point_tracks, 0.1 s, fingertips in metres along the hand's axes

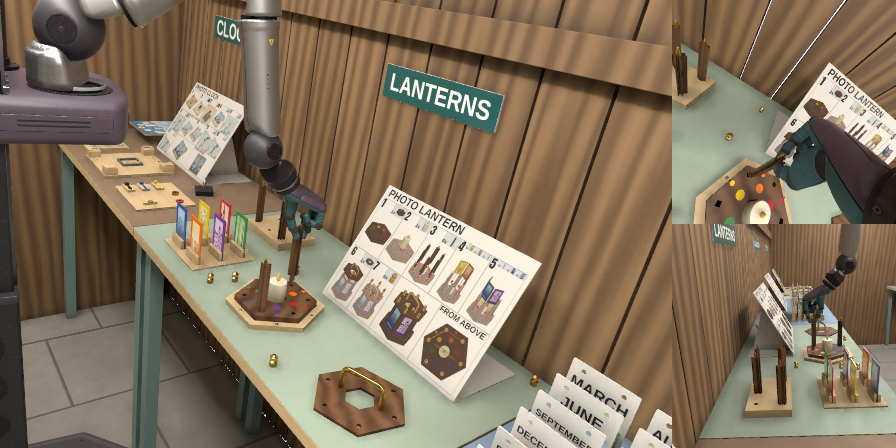R -77 22 1230, -13 90 42, 87 -10 49, 0, tips 14 35 124, 17 54 125, 6 43 71, -10 40 63, -19 36 58. Base. Camera 646, 16 -92 -37
0: (306.2, 182.6, 1.179)
1: (296.2, 233.4, 1.225)
2: (304.3, 232.4, 1.235)
3 thumb: (0.014, 0.035, 0.124)
4 index: (0.017, 0.054, 0.125)
5 middle: (0.006, 0.043, 0.071)
6 ring: (-0.010, 0.040, 0.063)
7 little: (-0.019, 0.036, 0.058)
base: (0.000, 0.000, 0.000)

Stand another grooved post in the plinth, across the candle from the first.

0: (305.5, 185.3, 1.181)
1: (295.6, 236.0, 1.227)
2: (303.8, 234.9, 1.237)
3 thumb: (0.017, 0.051, 0.119)
4 index: (0.019, 0.039, 0.119)
6 ring: (-0.009, 0.040, 0.063)
